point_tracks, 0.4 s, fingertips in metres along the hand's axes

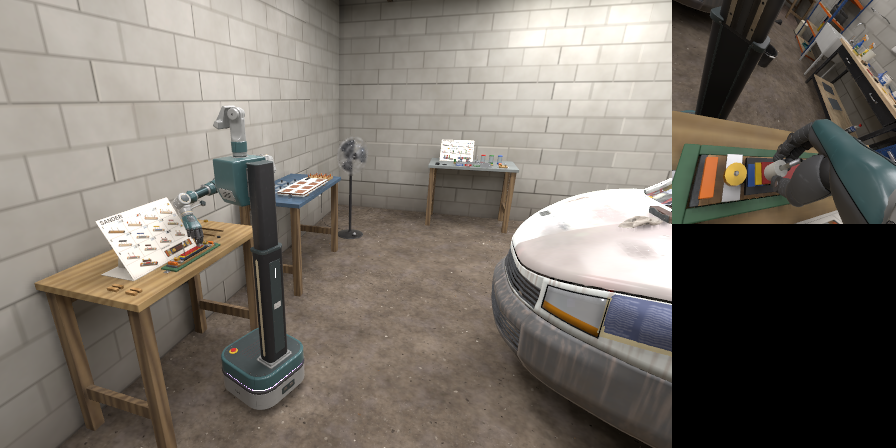R -716 88 1871, 1 95 33, 68 23 -70, 12, tips 14 32 124, 24 61 126, 6 58 126, -10 43 56, -22 42 51. Base. Camera 768, 0 -94 -33
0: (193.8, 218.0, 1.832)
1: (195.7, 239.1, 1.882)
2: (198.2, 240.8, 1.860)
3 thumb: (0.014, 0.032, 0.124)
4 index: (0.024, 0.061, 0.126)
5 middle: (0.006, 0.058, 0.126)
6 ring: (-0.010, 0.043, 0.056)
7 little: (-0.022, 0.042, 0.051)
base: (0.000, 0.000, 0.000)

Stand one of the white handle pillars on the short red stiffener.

0: (193.9, 218.0, 1.832)
1: (195.6, 239.1, 1.884)
2: (198.4, 240.9, 1.859)
3 thumb: (0.014, 0.031, 0.124)
4 index: (0.024, 0.063, 0.126)
5 middle: (0.006, 0.059, 0.126)
6 ring: (-0.010, 0.042, 0.056)
7 little: (-0.021, 0.041, 0.051)
